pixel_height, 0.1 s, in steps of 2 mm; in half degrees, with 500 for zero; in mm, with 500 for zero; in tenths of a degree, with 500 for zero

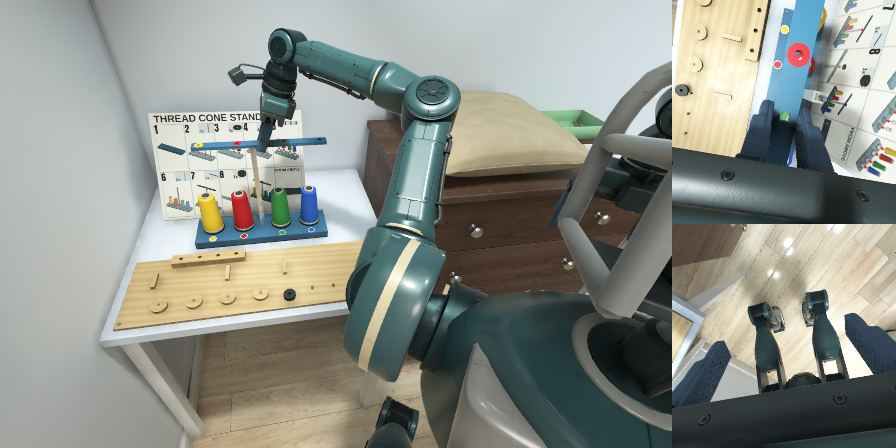R 446 353 400, 0 100 0, 87 0 -50, 110. L -153 363 681, -34 94 -6, -18 0 98, 21. Base. Camera 1417, 3 66 75, 100 -4 0

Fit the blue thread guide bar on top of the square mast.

R594232532 L261139529500500500479 B500500500
